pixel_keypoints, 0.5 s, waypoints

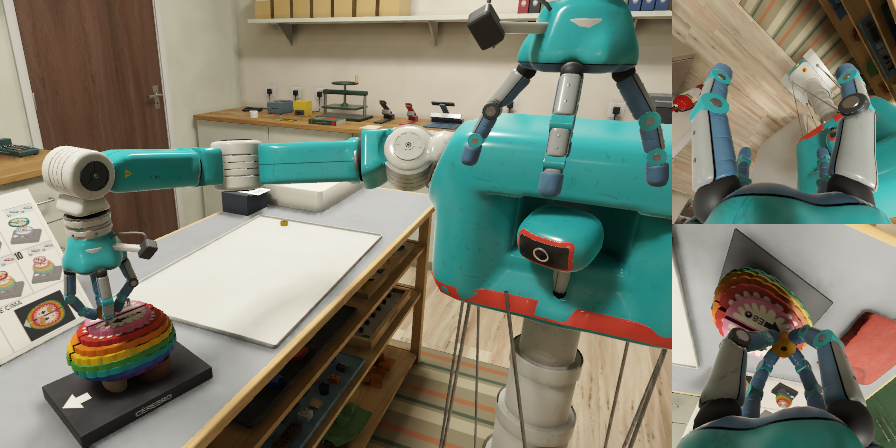R -352 130 733, 0 94 35, -82 20 -54, 18, tips 0 -16 122, 16 0 122, 0 15 122, -15 0 122. L 190 -53 412, -1 94 35, -89 -17 42, 126, tips 0 73 123, 73 0 123, 0 -73 123, -73 0 123. Base. Camera 550, 1 -94 -35

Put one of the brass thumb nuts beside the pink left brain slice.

R256522502278627496261634507t500528478i459502460m499459460r540502461 L745179500 B500500500
